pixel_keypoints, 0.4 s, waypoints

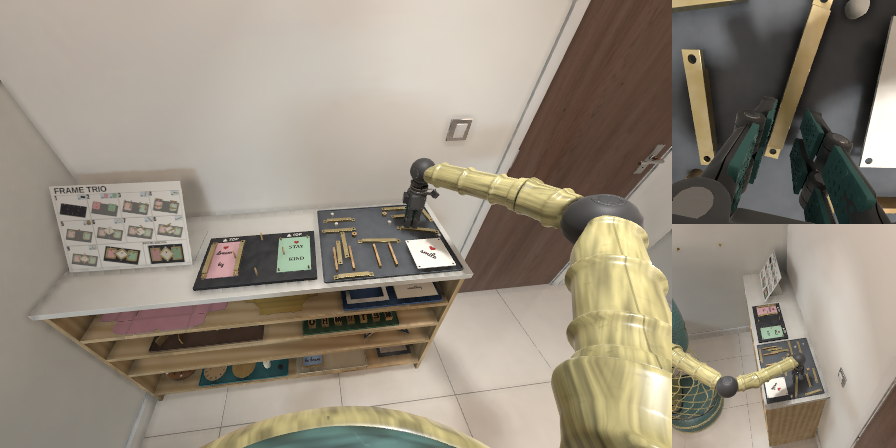R 306 -11 1045, 1 76 65, -15 64 -75, 25. Base. Head -9 40. Camera 721, 0 -76 -65

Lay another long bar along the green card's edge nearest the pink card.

R578467518572496516573507517 B500500500 E500500
